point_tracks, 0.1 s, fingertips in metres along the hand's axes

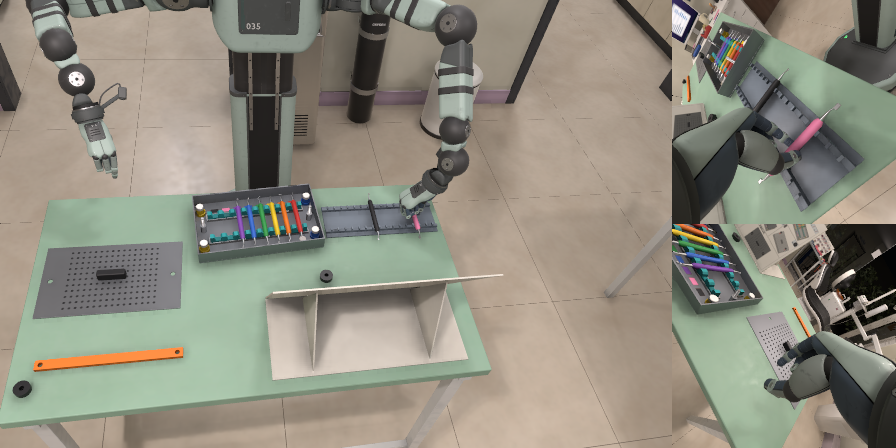R -505 -125 1220, -10 64 76, 46 71 -53, 13, tips 12 21 104, 12 58 106, 5 37 62, -8 33 55. L 197 -28 1389, 14 60 79, 98 -21 -1, 2, tips 13 -28 104, 14 -48 105, 6 -37 60, -8 -34 53. Base. Camera 1048, 11 -64 -77
0: (98.9, 126.5, 1.128)
1: (109.5, 162.8, 1.229)
2: (113.1, 172.5, 1.211)
3 thumb: (0.012, 0.021, 0.104)
4 index: (0.012, 0.058, 0.106)
5 middle: (0.005, 0.037, 0.062)
6 ring: (-0.008, 0.033, 0.055)
10: (410.6, 181.0, 1.295)
11: (416.1, 211.0, 1.389)
12: (407.6, 212.8, 1.389)
13 thumb: (0.013, -0.028, 0.104)
14 index: (0.014, -0.048, 0.105)
15 middle: (0.006, -0.037, 0.060)
16 ring: (-0.008, -0.034, 0.053)
base: (0.000, 0.000, 0.000)

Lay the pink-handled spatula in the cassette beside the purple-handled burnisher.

0: (99.0, 126.5, 1.128)
1: (109.6, 162.8, 1.229)
2: (113.1, 172.4, 1.211)
4 index: (0.013, 0.058, 0.106)
5 middle: (0.005, 0.037, 0.063)
6 ring: (-0.008, 0.034, 0.055)
10: (411.1, 179.8, 1.291)
11: (416.2, 210.1, 1.385)
12: (408.5, 211.7, 1.386)
13 thumb: (0.013, -0.037, 0.101)
14 index: (0.015, -0.039, 0.103)
15 middle: (0.006, -0.037, 0.057)
16 ring: (-0.009, -0.034, 0.051)
